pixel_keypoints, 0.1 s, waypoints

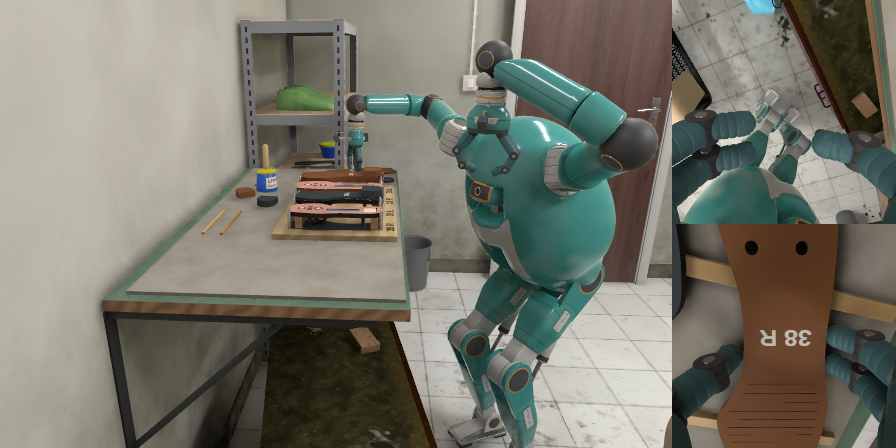R 72 -202 1937, 1 94 33, -19 -33 93, 58, tips 0 -38 146, 12 37 146, -12 37 146. L 317 -108 1123, 1 94 33, -89 -15 44, 35, tips 0 27 130, 12 -26 131, -12 -26 131. Base. Camera 466, -1 -95 -33

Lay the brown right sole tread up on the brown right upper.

R519369500521420505517415495t500529492i500479496m500478496 L651339501634422499658426501t500500500i500501500m500501500 B500500500
